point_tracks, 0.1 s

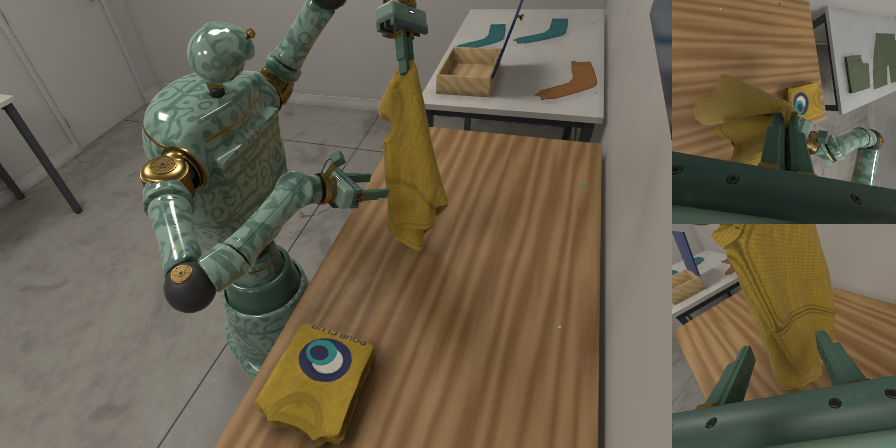R 90 -91 1056, 85 -10 51, 48 53 -70, 66. L 146 -322 929, 10 99 5, -74 11 -66, 2. Base. Camera 947, -13 -74 -66
0: (329.6, 187.2, 0.995)
1: (363.8, 175.8, 1.086)
2: (383.6, 193.3, 1.026)
10: (400.1, 8.6, 0.922)
11: (401.9, 67.0, 0.921)
12: (408.8, 68.3, 0.936)
base: (0.000, 0.000, 0.000)

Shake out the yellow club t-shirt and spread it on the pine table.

0: (334.6, 186.4, 1.003)
1: (368.1, 175.2, 1.094)
2: (387.9, 192.5, 1.034)
10: (400.2, 8.5, 0.923)
11: (402.3, 67.0, 0.922)
12: (408.5, 68.1, 0.935)
